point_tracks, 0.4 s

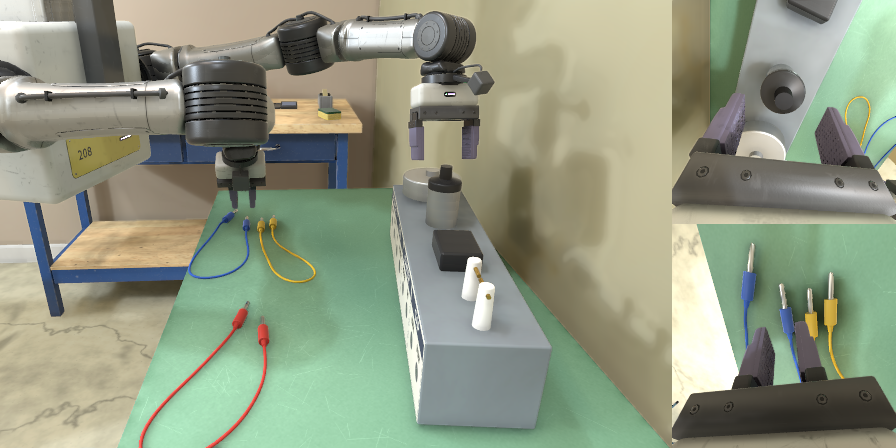R -194 -54 1056, -6 74 67, 99 -4 13, 25. L 171 -114 802, 2 99 14, -99 4 -13, 74. Base. Camera 1253, 1 -92 -39
0: (238.6, 149.5, 0.975)
1: (231.7, 197.7, 1.053)
2: (253.5, 197.0, 1.059)
10: (443.0, 73.4, 0.785)
11: (414.0, 151.8, 0.795)
12: (470.8, 150.5, 0.808)
base: (0.000, 0.000, 0.000)

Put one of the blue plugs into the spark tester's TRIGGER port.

0: (239.8, 168.3, 0.988)
1: (232.6, 214.5, 1.066)
2: (254.1, 213.6, 1.072)
10: (443.1, 98.4, 0.790)
11: (414.2, 176.0, 0.800)
12: (470.7, 174.4, 0.813)
